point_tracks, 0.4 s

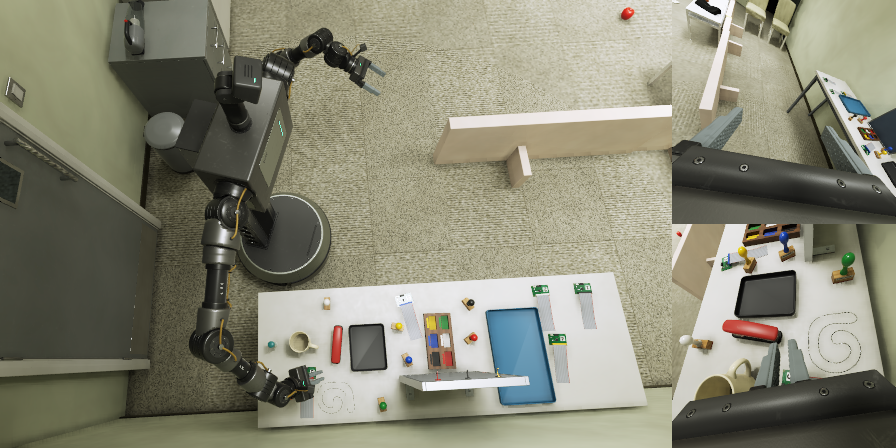R -60 554 1519, 64 1 77, 28 93 -24, 13. L 176 -568 1677, 86 43 28, -24 81 -53, 110. Base. Camera 1754, -2 -31 -95
0: (295.0, 384.6, 1.427)
1: (317.4, 370.4, 1.523)
2: (319.8, 379.7, 1.515)
10: (353.5, 65.9, 1.643)
11: (375.6, 92.5, 1.642)
12: (381.6, 72.0, 1.711)
base: (0.000, 0.000, 0.000)

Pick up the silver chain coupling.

0: (296.3, 383.6, 1.488)
1: (319.4, 375.7, 1.579)
2: (319.9, 385.1, 1.569)
10: (353.5, 65.9, 1.644)
11: (375.7, 92.5, 1.643)
12: (381.6, 72.0, 1.711)
